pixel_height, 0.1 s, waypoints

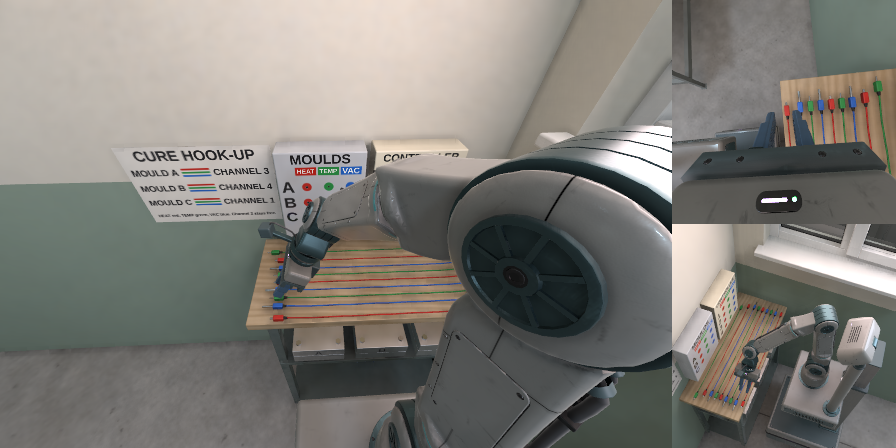R -128 484 340, -50 87 -3, -3 1 100, 24. Base. Camera 636, 0 65 76, 100 0 0

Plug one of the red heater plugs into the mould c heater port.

R282295113501501500500 B500500500
